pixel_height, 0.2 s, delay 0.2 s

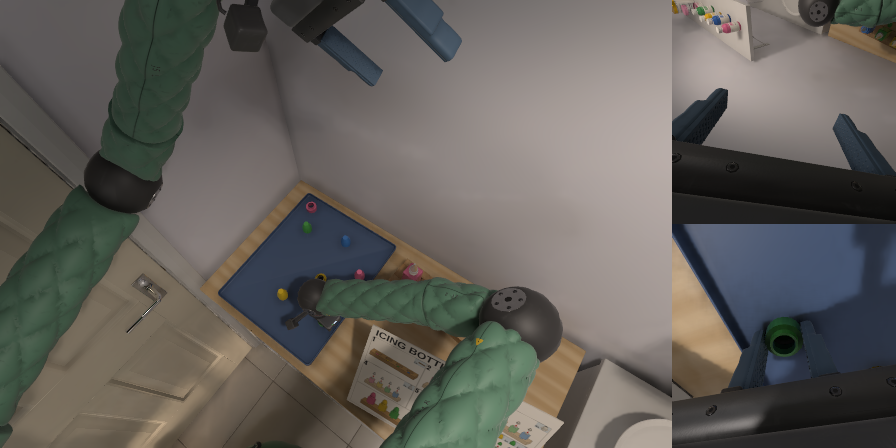R -110 1149 326, 1 100 0, -73 0 68, 35. L 47 256 323, 72 67 -18, -48 68 55, 110. Base. Camera 1169, -5 87 49, 100 6 0

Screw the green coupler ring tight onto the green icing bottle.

R323317041500500500489 L402058913 B500500500
